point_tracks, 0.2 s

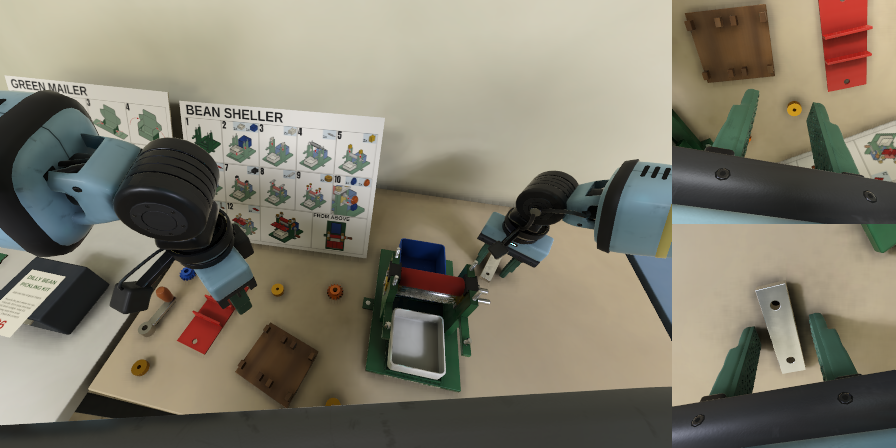R 346 90 617, 0 64 77, -78 -48 40, 44. L -151 101 413, -2 63 77, -67 -58 46, 43. Base. Head -3 50. Camera 1345, 0 -64 -77
0: (518.7, 230.2, 0.525)
1: (506.2, 271.7, 0.604)
2: (477.2, 256.2, 0.630)
10: (205.2, 245.0, 0.320)
11: (222.5, 277.1, 0.427)
12: (244.0, 306.8, 0.398)
base: (0.000, 0.000, 0.000)
head: (-0.049, 0.880)

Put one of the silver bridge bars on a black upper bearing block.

0: (518.7, 230.2, 0.525)
1: (496.8, 266.7, 0.612)
2: (486.0, 260.9, 0.622)
10: (205.5, 245.1, 0.320)
11: (222.7, 277.2, 0.427)
12: (244.2, 306.9, 0.398)
